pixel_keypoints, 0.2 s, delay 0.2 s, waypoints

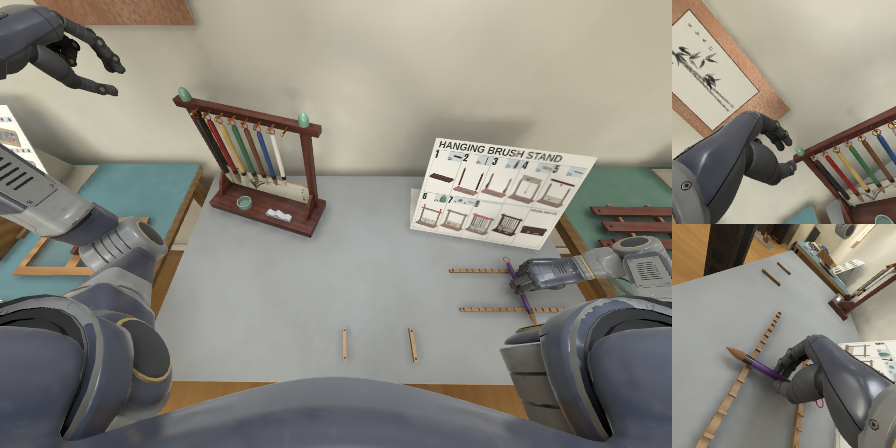R 535 187 645, -9 54 84, -100 -5 -7, 8, tips 15 35 125, 24 58 126, 7 58 126, -10 41 60, -21 40 55. L -378 -246 373, 10 -1 100, -14 99 3, 22, tips 15 -28 125, 24 -65 125, 6 -65 126, -10 -40 66, -22 -39 60. Base. Head 0 57. Camera 674, 0 -54 -84

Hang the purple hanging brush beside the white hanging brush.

R738563425699588438692588438t501507498i499497499m500497499r500500499l501500501 L157178499272300500275258499t500500500i500500500m500500500r500500500l500500500 B500500500
